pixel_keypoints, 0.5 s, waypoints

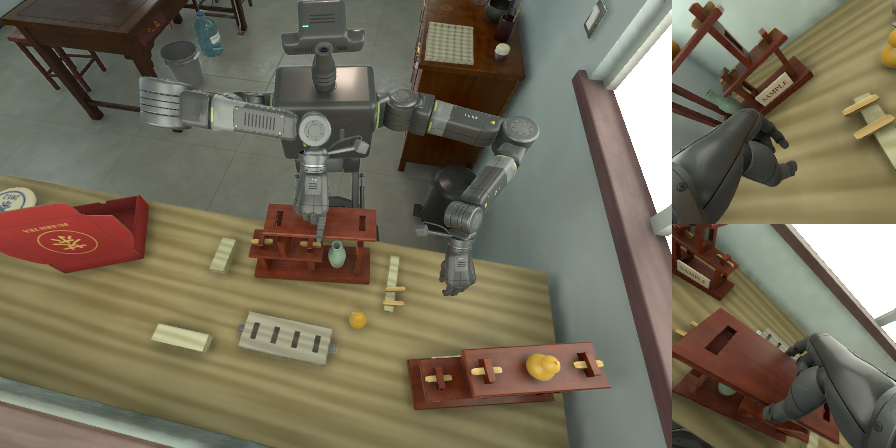R -37 -10 793, 0 51 86, -7 86 -51, 57, tips 15 -1 125, 15 97 126, 7 45 62, -10 43 55, -22 42 51. L 304 173 911, 1 51 86, -4 -86 51, 11, tips 15 -28 125, 15 -65 126, 7 -43 74, -10 -40 67, -21 -39 59. Base. Camera 947, -1 -51 -86

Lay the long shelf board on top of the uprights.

R483451507486478501484510511t500520500i500481502m500500500r500500500l500500500 L619565500605584498607596502t500500500i500500500m500500500r500501499l500500500 B500500500
